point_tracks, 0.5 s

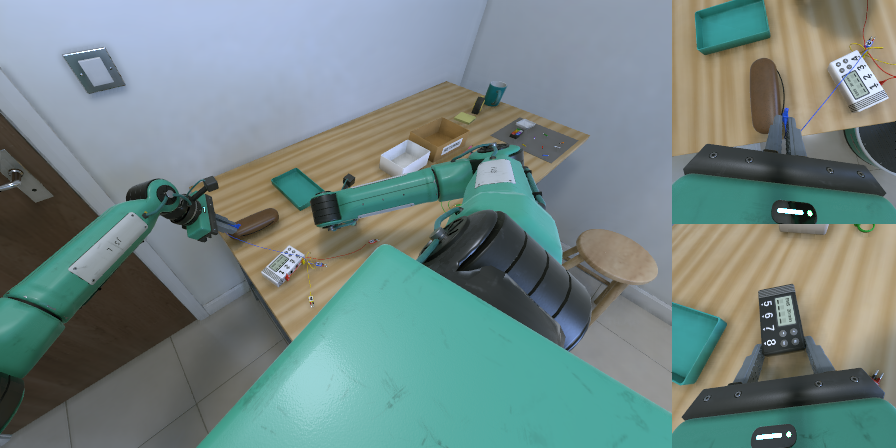R 31 -32 852, 26 0 97, 93 28 -25, 60. L -282 9 730, 41 29 86, 34 83 -44, 7. Camera 641, 0 -66 -75
0: (335.2, 210.8, 0.736)
1: (333.2, 209.2, 0.862)
2: (357.1, 216.2, 0.842)
10: (190.7, 211.9, 0.627)
11: (230.6, 230.7, 0.725)
12: (228.9, 222.3, 0.736)

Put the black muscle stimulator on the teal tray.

0: (323.4, 210.4, 0.698)
1: (323.9, 207.7, 0.822)
2: (346.2, 211.5, 0.806)
10: (190.6, 211.9, 0.627)
11: (230.3, 229.6, 0.726)
12: (229.0, 223.4, 0.735)
